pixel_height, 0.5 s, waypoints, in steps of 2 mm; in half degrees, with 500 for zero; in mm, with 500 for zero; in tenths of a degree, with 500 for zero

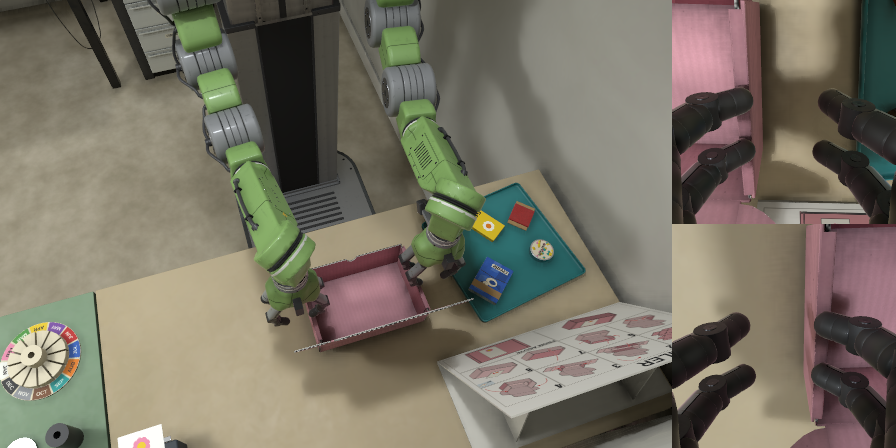R -68 958 342, 2 100 0, 96 -2 29, 38, tips 19 -28 147, 18 26 145, -18 26 146, -18 -27 146. L 193 958 423, -1 100 -1, 96 1 29, 38, tips 19 28 146, 18 -27 146, -18 -27 146, -18 28 146. Base. Camera 1826, 1 88 48, 100 -1 0

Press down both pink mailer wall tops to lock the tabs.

R291305440500500502505t500500500i500505503m500506502r500499500 L435266438501508499526t500512500i500481502m500481501r500513500 B500500500
